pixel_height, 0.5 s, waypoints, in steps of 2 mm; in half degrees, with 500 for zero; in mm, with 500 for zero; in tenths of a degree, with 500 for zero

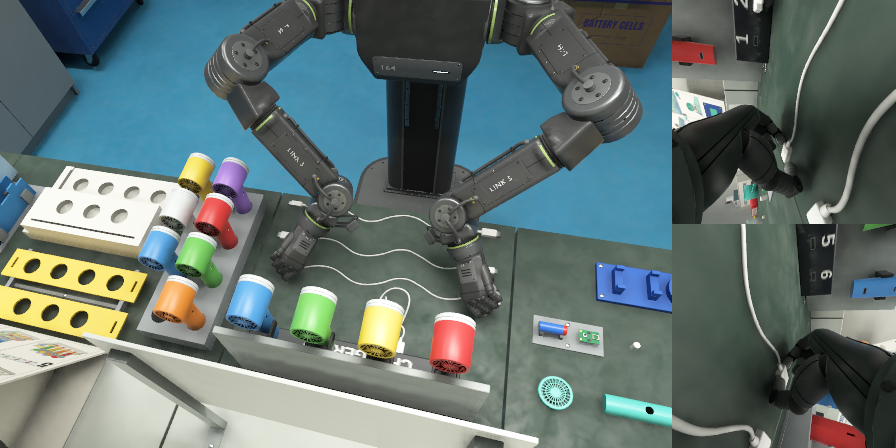R -203 899 491, -63 76 16, -26 0 -97, 7, tips 14 24 91, 15 51 92, 6 36 62, -8 34 56, -18 33 50. L 206 900 385, 62 77 -17, 26 1 97, 17, tips 13 -13 91, 15 -50 92, 5 -37 62, -8 -34 56, -18 -33 50. Base. Camera 1701, -8 83 54, 99 10 0

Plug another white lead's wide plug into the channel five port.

R282264400500499500493t501507497i501493496m500500494r500500495l501500495 L490303399501500500495t500497499i501506499m500500500r500500499l500500500 B500500500
